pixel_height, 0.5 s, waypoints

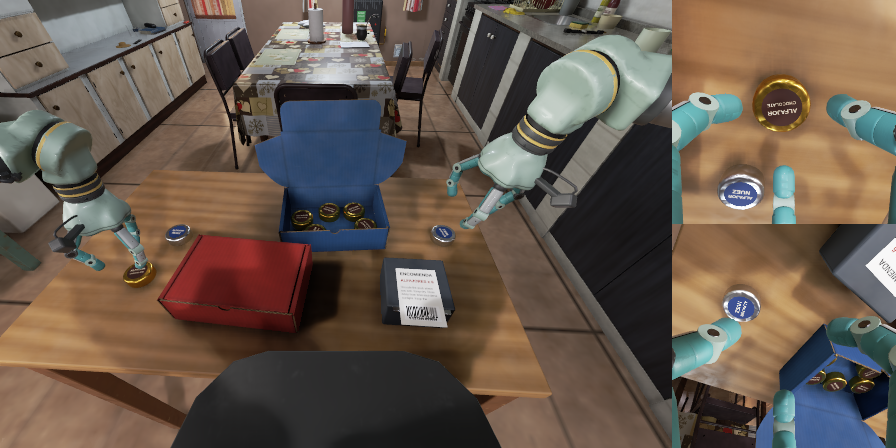R 253 341 386, -18 97 16, -98 -17 -9, 69, tips 0 -42 147, 37 21 146, -37 21 146. L -430 440 347, -5 99 -9, -80 -10 -59, 68, tips 0 42 146, 36 -21 147, -37 -21 146. Base. Head 0 45. Camera 518, 0 71 70, 100 0 0

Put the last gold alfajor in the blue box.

R469205176500500500501t500501500i500500500m500500500 L138271020500500500501t500499500i500500500m500500500 B500500500
